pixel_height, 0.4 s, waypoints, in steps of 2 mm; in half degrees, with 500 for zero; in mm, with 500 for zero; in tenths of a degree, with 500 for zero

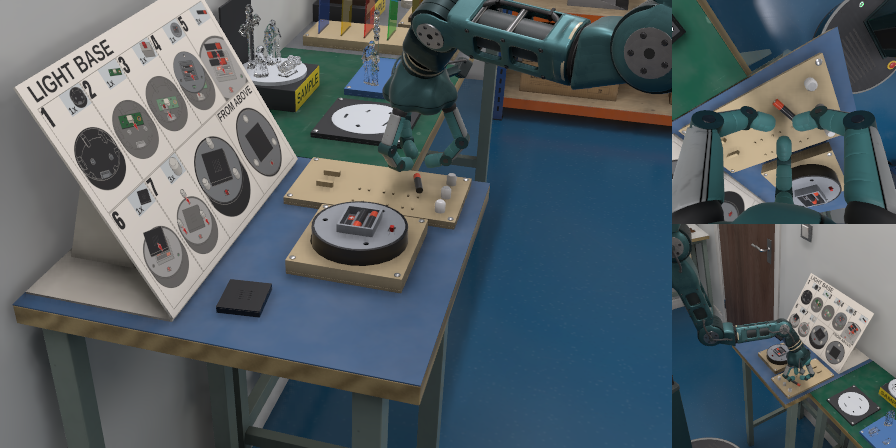R 109 559 1103, 0 100 0, 26 0 -97, 23, tips 0 -20 136, 17 10 137, -17 10 136. Base. Camera 1424, 0 51 86, 100 0 0

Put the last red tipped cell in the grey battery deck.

R414185416501500499501t500500500i499500500m500500500 B500500500
